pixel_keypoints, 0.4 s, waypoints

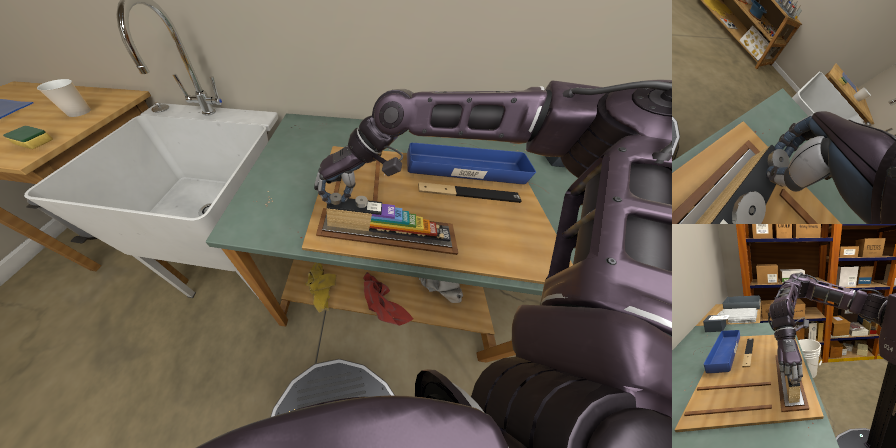R 0 -58 486, 1 62 78, -100 -2 3, 19, tips 14 23 104, 20 55 105, 5 55 104, -8 34 48, -18 34 43. Base. Camera 1303, 0 -62 -78

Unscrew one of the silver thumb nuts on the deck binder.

R498386502502455513494462490t499514496i499494498m500496499r500501499l500501499 B500500500
